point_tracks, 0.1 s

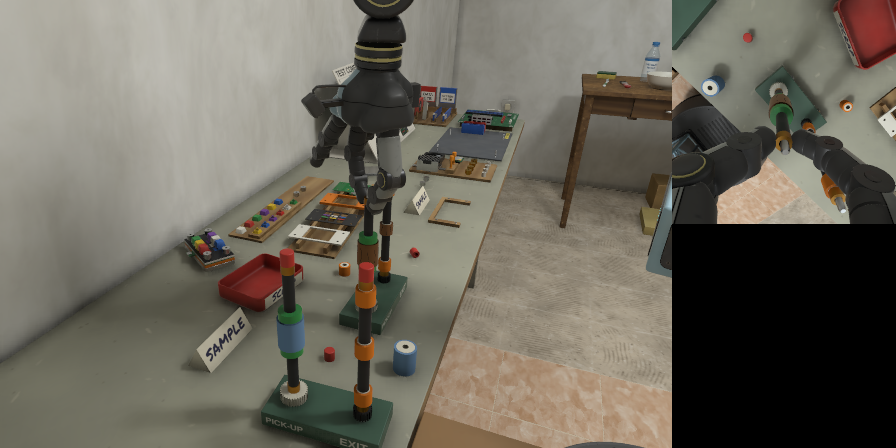R 48 -44 722, -3 88 48, -42 -44 79, 11, tips 0 -19 176, 30 122 159, 0 16 178, -30 122 159. Camera 499, 0 -90 -43
0: (373.6, 109.7, 0.664)
1: (373.5, 196.6, 0.710)
2: (363.2, 187.9, 0.734)
3: (0.000, -0.019, 0.176)
4: (0.030, 0.122, 0.159)
5: (0.000, 0.016, 0.178)
6: (-0.030, 0.122, 0.159)

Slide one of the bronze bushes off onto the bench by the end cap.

0: (373.5, 108.6, 0.664)
1: (371.6, 194.1, 0.713)
2: (365.0, 188.6, 0.729)
3: (0.000, -0.010, 0.172)
4: (0.030, 0.115, 0.165)
5: (0.000, 0.002, 0.172)
6: (-0.030, 0.114, 0.165)
